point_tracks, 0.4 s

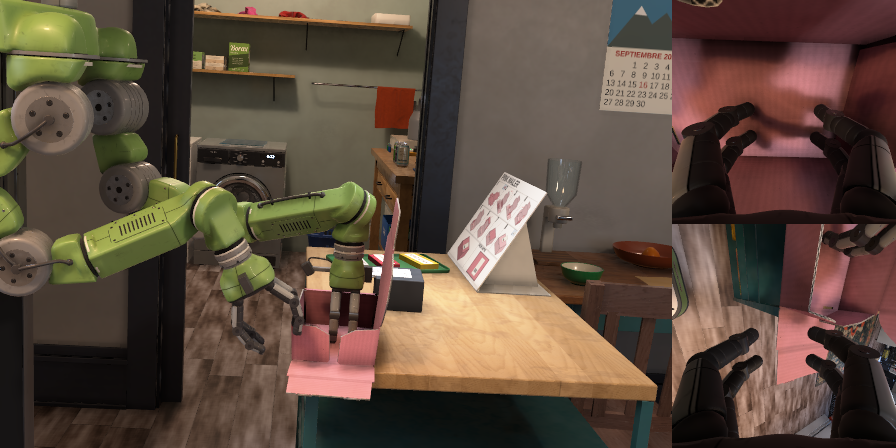R -103 191 1382, 43 86 26, 89 -45 0, 54, tips 18 -36 147, 18 35 147, -18 34 147, -18 -35 147. L 15 212 1579, -7 98 18, 4 -18 98, 66, tips 18 41 147, 18 -41 146, -18 -41 146, -18 41 146. Base. Camera 1364, 6 -98 -18
0: (244.3, 274.2, 1.351)
1: (257.1, 341.8, 1.382)
2: (295.1, 322.7, 1.382)
3: (0.018, -0.036, 0.147)
4: (0.018, 0.035, 0.147)
5: (-0.018, 0.034, 0.147)
6: (-0.018, -0.035, 0.147)
10: (346.5, 271.0, 1.557)
11: (343.1, 322.8, 1.621)
12: (341.5, 336.2, 1.536)
13: (0.018, 0.041, 0.147)
14: (0.018, -0.041, 0.146)
15: (-0.018, -0.041, 0.146)
16: (-0.018, 0.041, 0.146)
base: (0.000, 0.000, 0.000)

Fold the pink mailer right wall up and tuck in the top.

0: (204.9, 318.5, 1.362)
1: (228.9, 384.6, 1.397)
2: (270.5, 356.9, 1.353)
3: (0.018, -0.051, 0.147)
4: (0.018, 0.051, 0.147)
5: (-0.018, 0.050, 0.147)
6: (-0.018, -0.051, 0.147)
10: (345.4, 279.4, 1.561)
11: (340.3, 330.4, 1.626)
12: (338.7, 344.6, 1.540)
14: (0.018, -0.043, 0.147)
15: (-0.018, -0.051, 0.147)
16: (-0.018, 0.050, 0.148)
